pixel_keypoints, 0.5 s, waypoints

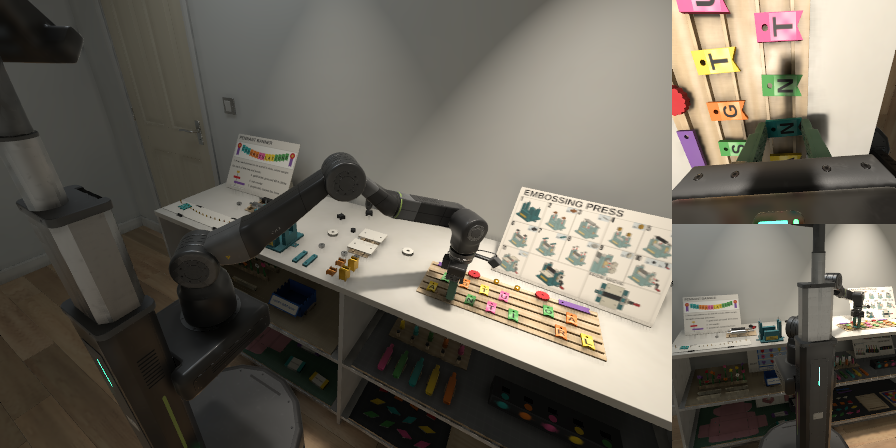R 354 203 930, -2 88 48, -48 42 -77, 45. Base. Camera 654, 1 -87 -49

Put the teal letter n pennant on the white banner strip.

R624537484617579481614595489 B500500500
